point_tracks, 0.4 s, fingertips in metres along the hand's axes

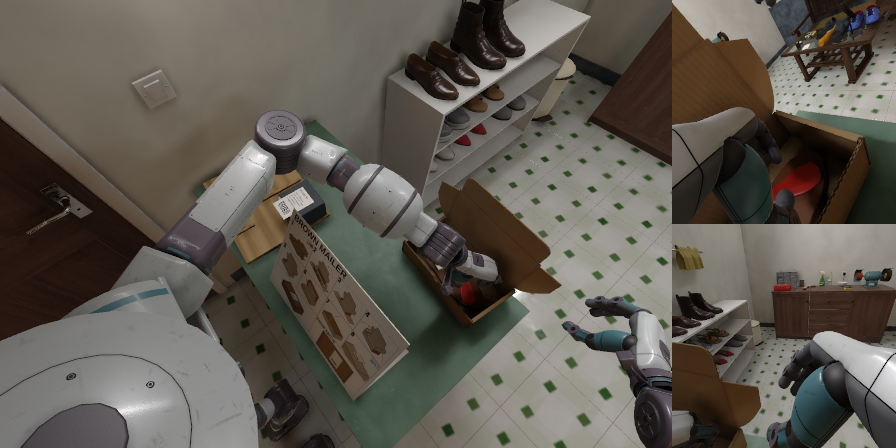R 519 195 662, -19 -2 98, 83 -53 14, 50, tips 21 23 153, 30 93 154, 6 93 154. L 376 171 902, 9 51 85, -100 7 6, 24, tips 24 -27 133, 25 -89 136, 8 -54 93. Base. Camera 1735, -7 -50 -86
0: (650.6, 338.4, 0.544)
1: (571.6, 326.1, 0.657)
2: (595.6, 306.9, 0.667)
3 thumb: (0.021, 0.023, 0.153)
4 index: (0.030, 0.093, 0.154)
5 middle: (0.006, 0.093, 0.154)
10: (480.3, 266.5, 0.799)
11: (459.6, 283.7, 0.903)
12: (475.2, 282.8, 0.901)
13 thumb: (0.024, -0.027, 0.133)
14 index: (0.025, -0.089, 0.136)
15 middle: (0.008, -0.054, 0.093)
base: (0.000, 0.000, 0.000)

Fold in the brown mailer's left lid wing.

0: (650.5, 338.3, 0.544)
1: (571.6, 326.0, 0.657)
2: (595.6, 306.8, 0.667)
10: (472.7, 251.5, 0.755)
11: (452.2, 272.8, 0.857)
12: (468.3, 270.9, 0.856)
13 thumb: (0.024, -0.028, 0.133)
